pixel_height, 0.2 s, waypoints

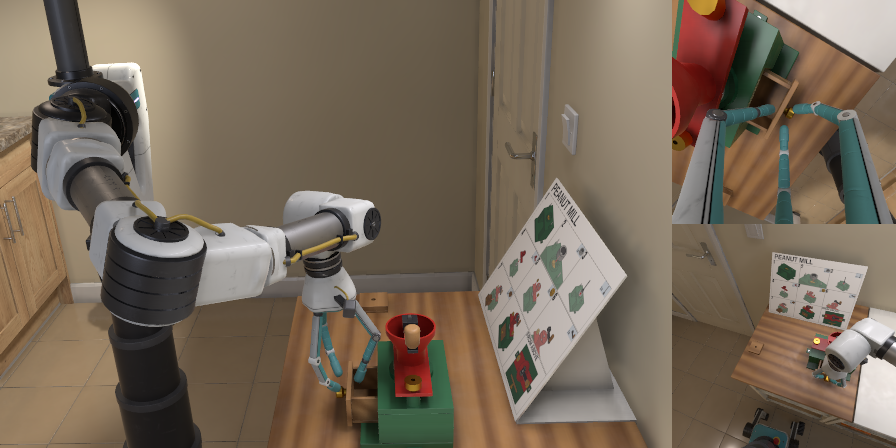R -28 709 1004, 10 100 0, -99 10 9, 32, tips 0 -22 199, 20 11 199, -19 11 199. Camera 779, -2 40 92, 100 6 0

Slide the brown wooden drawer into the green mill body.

R313377070498496492500t500499500i500500500m499500500
